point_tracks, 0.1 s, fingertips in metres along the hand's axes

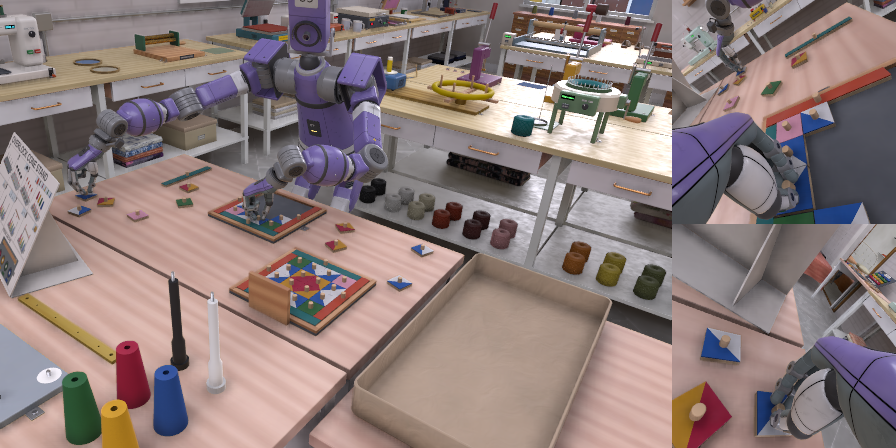R -776 -107 1719, -7 88 46, -84 20 -51, 5, tips 15 37 125, 24 57 125, 6 57 126, -10 41 65. L -228 -25 1631, -6 88 48, 96 19 -22, 6, tips 15 -35 124, 24 -55 126, 6 -56 125, -10 -40 65. Base. Camera 777, 7 -88 -46
0: (79.4, 152.0, 1.663)
1: (89.3, 187.7, 1.725)
2: (80.8, 189.1, 1.713)
3 thumb: (0.015, 0.037, 0.125)
4 index: (0.024, 0.057, 0.125)
5 middle: (0.006, 0.057, 0.126)
6 ring: (-0.010, 0.041, 0.065)
10: (257.7, 177.1, 1.574)
11: (261.8, 215.2, 1.628)
12: (253.7, 213.5, 1.634)
13 thumb: (0.015, -0.035, 0.124)
14 index: (0.024, -0.055, 0.126)
15 middle: (0.006, -0.056, 0.125)
16 ring: (-0.010, -0.040, 0.065)
base: (0.000, 0.000, 0.000)

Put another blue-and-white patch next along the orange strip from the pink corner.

0: (79.0, 146.7, 1.655)
1: (88.4, 182.9, 1.716)
2: (81.1, 184.0, 1.706)
3 thumb: (0.015, 0.040, 0.124)
4 index: (0.024, 0.056, 0.126)
5 middle: (0.006, 0.055, 0.125)
6 ring: (-0.010, 0.041, 0.064)
10: (257.9, 177.2, 1.573)
11: (262.2, 215.3, 1.627)
12: (253.8, 213.6, 1.633)
13 thumb: (0.015, -0.034, 0.124)
14 index: (0.024, -0.056, 0.126)
15 middle: (0.006, -0.057, 0.125)
